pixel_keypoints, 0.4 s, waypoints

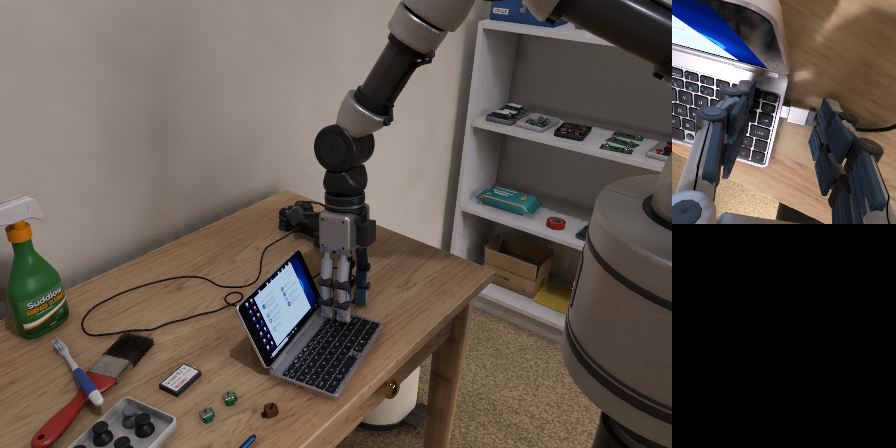R 15 125 974, 1 95 31, 44 -28 85, 58. Camera 1362, 1 -88 -48

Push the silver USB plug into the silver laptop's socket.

R507513504498629505516603501
